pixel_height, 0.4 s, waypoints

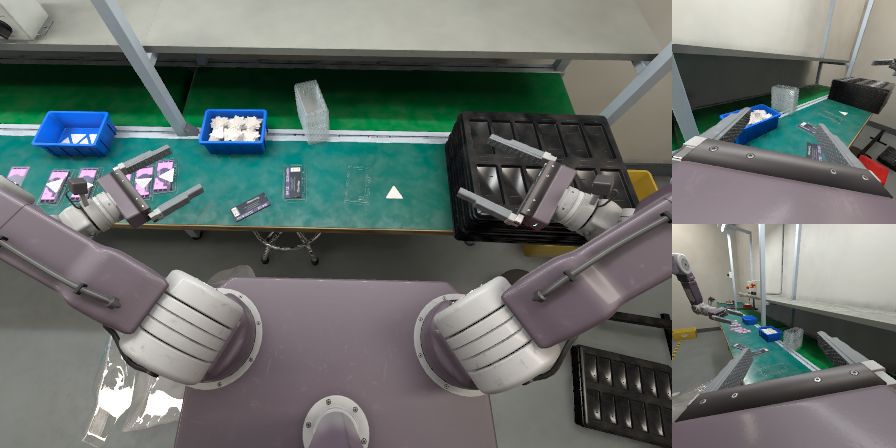R 273 526 368, -83 7 56, 52 -27 81, 110. L -339 609 418, 72 15 68, 66 16 -74, 110. Camera 755, 0 90 43, 100 0 0

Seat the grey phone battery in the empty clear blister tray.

R479167229 L209181110470505527467
